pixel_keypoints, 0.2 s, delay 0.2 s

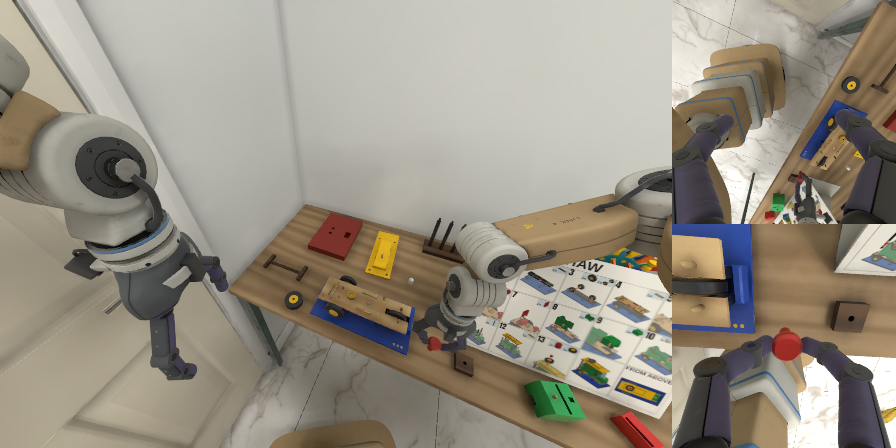R 231 281 531, 0 75 66, 92 26 -29, 22, tips 0 -17 145, 0 22 146. L -179 135 310, 0 75 66, -4 -66 75, 100, tips 0 59 146, 0 -58 146. Base. Head -7 41. Camera 1400, 0 -75 -66

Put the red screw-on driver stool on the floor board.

R584591511566632499578635517t500532482i500453471 L325563501384589496351714507t500500500i500500500
